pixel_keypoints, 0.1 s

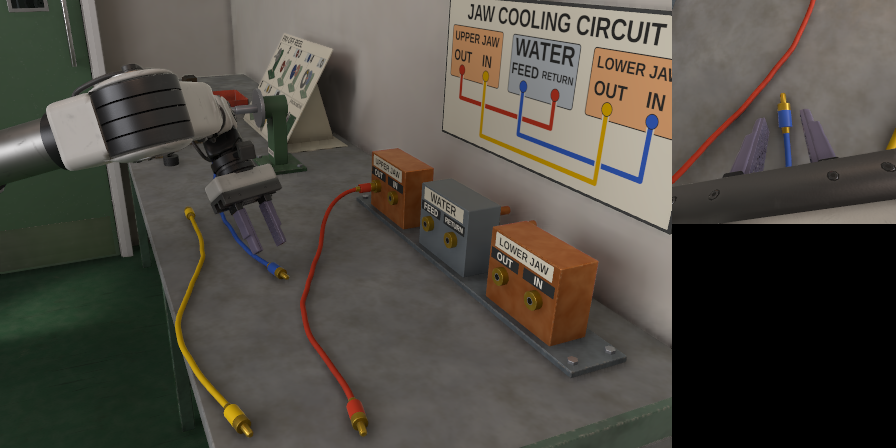R -112 29 998, 41 91 -10, -74 27 -62, 36. Base. Camera 1334, -1 -92 -39

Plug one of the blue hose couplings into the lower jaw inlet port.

R405431500447522499419537500 B500500500
